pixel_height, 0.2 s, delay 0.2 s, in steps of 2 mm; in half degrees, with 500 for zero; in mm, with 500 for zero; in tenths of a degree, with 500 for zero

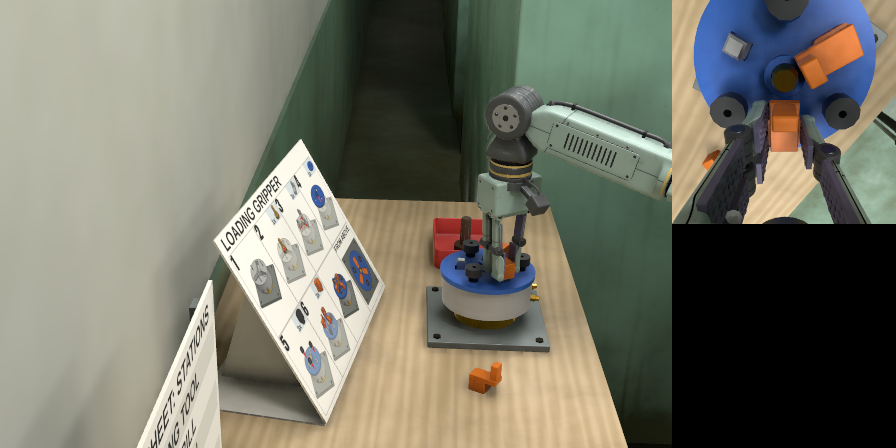R 263 671 1372, 0 100 0, 90 0 44, 25. Base. Camera 1656, 0 40 92, 100 0 0

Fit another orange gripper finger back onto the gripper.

R502268487500500500491 B500500500
